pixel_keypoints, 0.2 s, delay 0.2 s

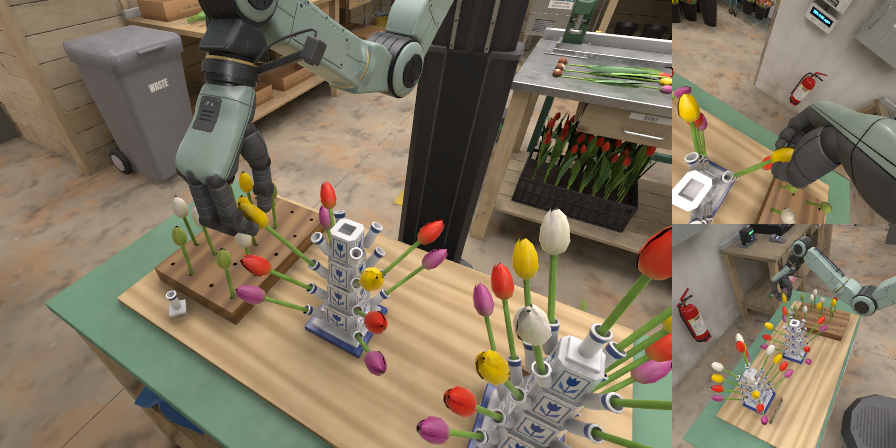R -112 -16 504, 19 67 72, -51 69 -51, 21, tips 20 37 149, 30 77 150, 8 78 150, -14 50 71. Camera 1431, -2 -76 -66

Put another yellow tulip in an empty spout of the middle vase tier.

R389392528431484516419503532t500505499i500499500m500498500r500500500
